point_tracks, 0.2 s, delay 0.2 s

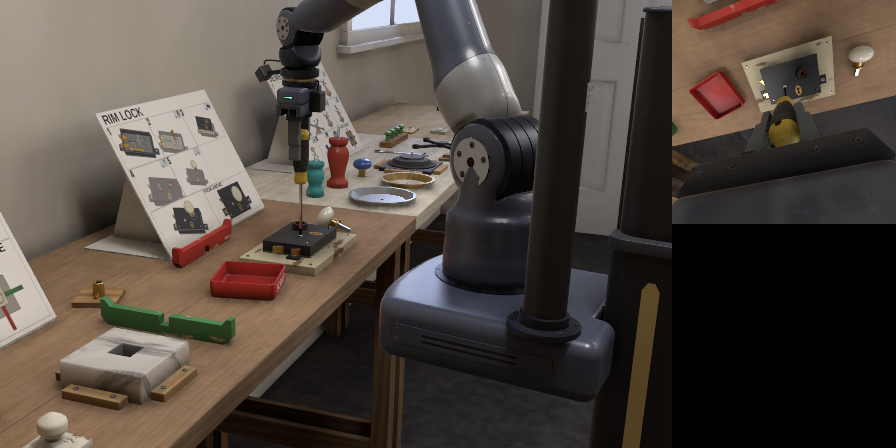R -68 -133 1574, -2 96 28, 31 -26 91, 33. Base. Camera 1266, 2 -96 -27
0: (298.7, 85.2, 1.540)
1: (292.9, 153.3, 1.550)
2: (303.0, 148.0, 1.598)
base: (0.000, 0.000, 0.000)

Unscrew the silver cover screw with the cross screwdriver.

0: (299.2, 88.3, 1.539)
1: (299.8, 154.9, 1.563)
2: (296.8, 152.8, 1.581)
